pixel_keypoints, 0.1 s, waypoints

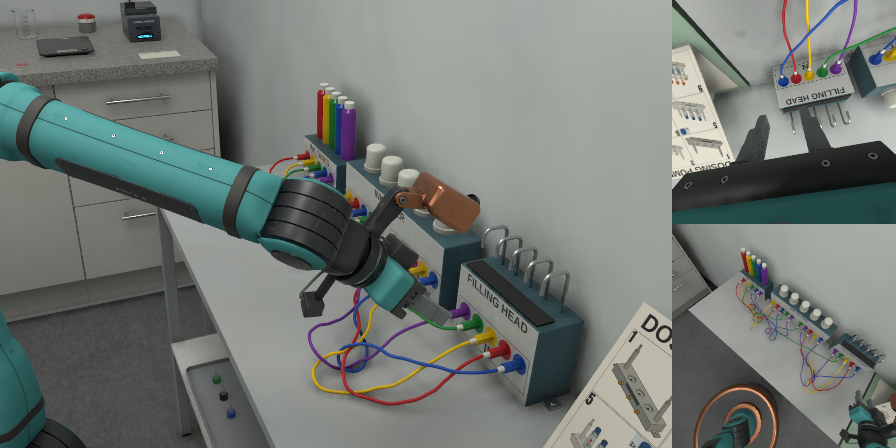R 118 102 901, 68 46 58, -40 -44 81, 40. Camera 710, 2 -89 -46

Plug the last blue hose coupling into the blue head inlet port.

R527556496600635496577598497
